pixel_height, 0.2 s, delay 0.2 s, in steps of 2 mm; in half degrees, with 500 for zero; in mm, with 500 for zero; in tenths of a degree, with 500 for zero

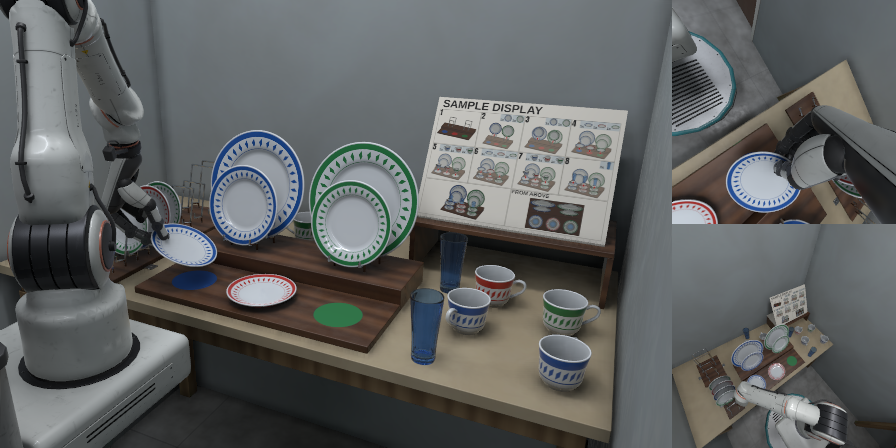R -390 485 1209, 61 79 8, -79 59 15, 0, tips 21 58 176, 34 75 178, 9 76 177, -14 60 80, -31 60 72. Base. Camera 1367, 0 35 94, 100 -1 0

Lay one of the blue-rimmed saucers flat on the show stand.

R164247429486471492500t505537482i495481492m498483491r500500500l500500500
